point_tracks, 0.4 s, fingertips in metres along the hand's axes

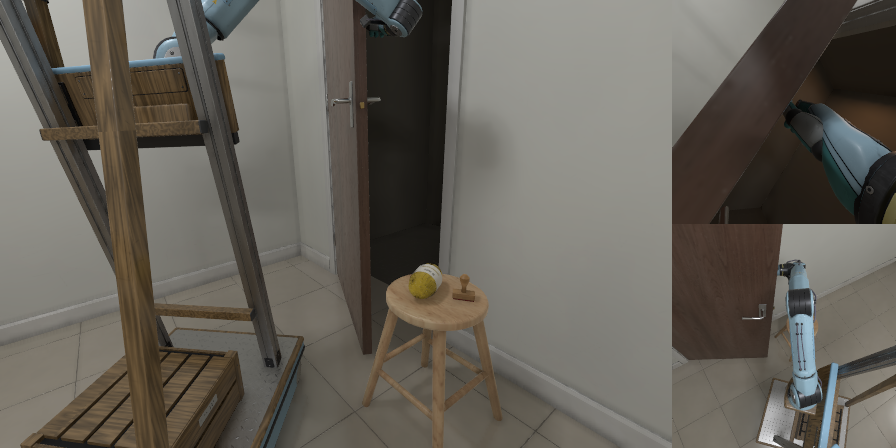R 134 -618 1130, -13 30 95, -13 -95 28, 0, tips 62 97 79, 24 80 105, 5 84 111, -13 78 106, -32 68 91. Camera 960, -5 -95 -30
0: (383.1, 13.0, 1.016)
1: (374.3, 46.7, 1.127)
2: (373.3, 42.1, 1.133)
3 thumb: (0.062, 0.097, 0.079)
4 index: (0.024, 0.080, 0.105)
5 middle: (0.005, 0.084, 0.111)
6 ring: (-0.013, 0.078, 0.106)
7 little: (-0.032, 0.068, 0.091)

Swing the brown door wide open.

0: (345.1, 9.0, 1.010)
1: (341.3, 43.5, 1.121)
2: (339.6, 39.0, 1.126)
3 thumb: (0.068, 0.094, 0.079)
5 middle: (0.005, 0.084, 0.110)
